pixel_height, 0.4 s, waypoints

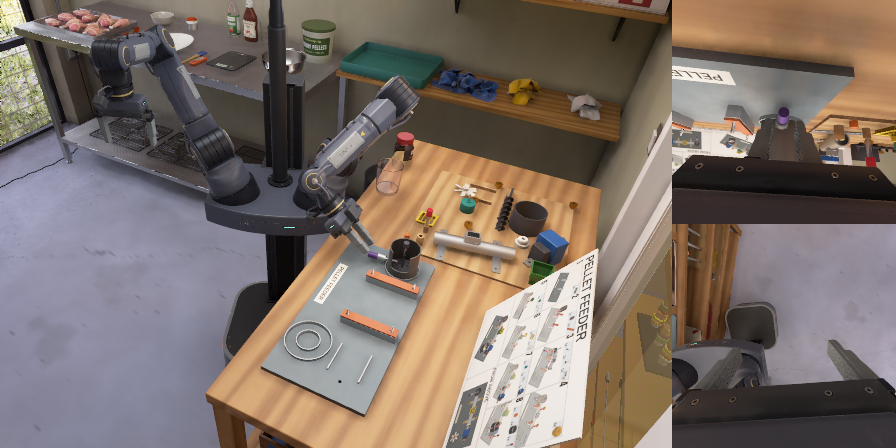R -509 661 1155, 0 100 0, -100 0 6, 110. L 126 857 992, 68 66 -32, 42 1 91, 27. Base. Camera 910, 3 62 78, 100 -5 0

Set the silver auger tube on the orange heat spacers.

R130138249500500500500 L389225114484470529531 B500500500
